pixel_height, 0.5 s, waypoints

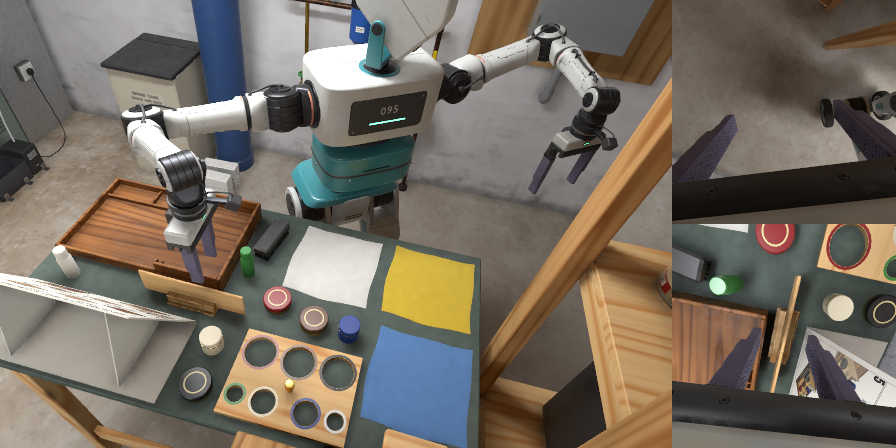R -231 738 560, 0 100 1, -19 1 -98, 60. L 659 746 898, 0 100 0, -93 0 -37, 128. Base. Camera 898, 5 73 69, 100 -7 0

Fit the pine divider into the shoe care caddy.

R198265157500505500500 L552182152500500500500 B500500500
